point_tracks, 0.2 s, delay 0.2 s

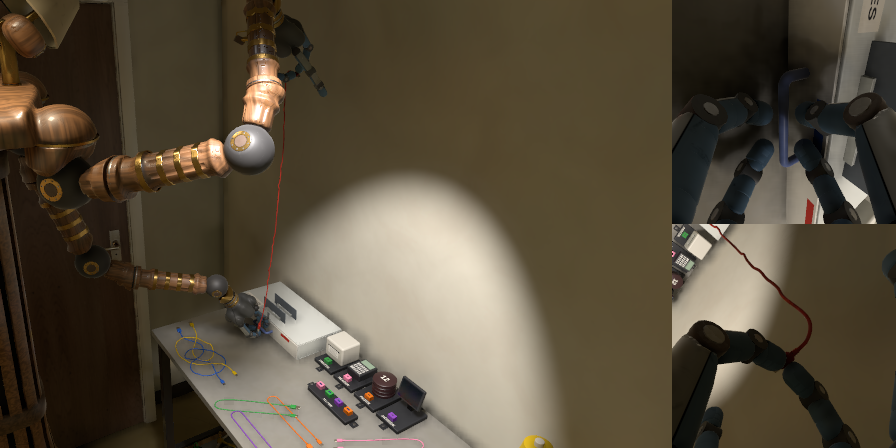R -110 -412 1588, 26 52 81, 73 -66 19, 4, tips 0 -11 163, 116 0 177, 0 12 163, -116 0 177. L -300 393 2229, 44 61 66, 5 -75 66, 36, tips 0 28 179, 28 0 179, 0 -28 179, -28 0 179. Base. Camera 1277, 6 -92 -38
0: (280.5, 39.1, 1.490)
1: (291.9, 75.9, 1.585)
2: (298.4, 70.6, 1.590)
3: (0.000, -0.011, 0.163)
4: (0.116, 0.000, 0.177)
5: (0.000, 0.012, 0.163)
6: (-0.116, 0.000, 0.177)
10: (240.4, 308.7, 2.150)
11: (258.3, 318.5, 2.248)
12: (256.4, 331.1, 2.210)
13: (0.000, 0.028, 0.179)
14: (0.028, 0.000, 0.179)
15: (0.000, -0.028, 0.179)
16: (-0.028, 0.000, 0.179)
base: (0.000, 0.000, 0.000)

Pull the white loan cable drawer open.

0: (280.1, 38.9, 1.489)
1: (292.1, 75.3, 1.585)
2: (297.5, 70.8, 1.589)
3: (0.000, -0.003, 0.157)
4: (0.115, 0.000, 0.177)
5: (0.000, 0.000, 0.154)
10: (241.1, 309.7, 2.155)
11: (259.0, 319.4, 2.252)
12: (257.0, 332.0, 2.215)
13: (0.000, 0.028, 0.180)
